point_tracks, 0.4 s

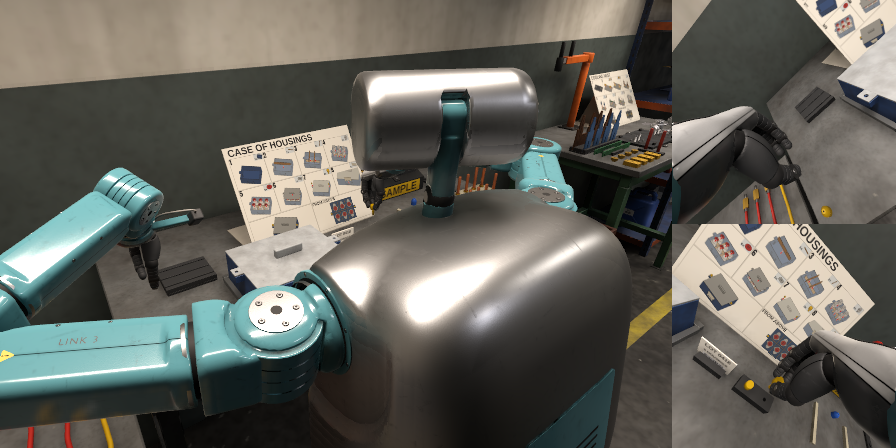R 102 -55 1148, 0 88 47, -56 -39 73, 7, tips 15 35 124, 22 57 125, 4 57 125. L -333 93 748, 0 88 47, 56 39 -73, 26, tips 15 -26 124, 21 -67 125, 4 -67 125. Base. Camera 1463, 0 -88 -47
0: (373.9, 161.7, 1.092)
1: (374.9, 204.8, 1.139)
2: (368.8, 201.3, 1.158)
3: (0.015, 0.035, 0.124)
4: (0.022, 0.057, 0.125)
5: (0.004, 0.057, 0.125)
10: (135.3, 215.5, 0.691)
11: (153.4, 281.2, 0.731)
12: (147.3, 268.9, 0.764)
13: (0.015, -0.026, 0.124)
14: (0.021, -0.067, 0.125)
15: (0.004, -0.067, 0.125)
base: (0.000, 0.000, 0.000)

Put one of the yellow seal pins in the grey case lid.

0: (352.4, 159.6, 1.006)
1: (353.7, 205.9, 1.055)
2: (349.1, 203.1, 1.069)
3: (0.016, 0.047, 0.120)
4: (0.021, 0.049, 0.122)
5: (0.004, 0.054, 0.123)
10: (135.3, 215.9, 0.691)
11: (153.5, 281.5, 0.731)
12: (147.4, 269.2, 0.764)
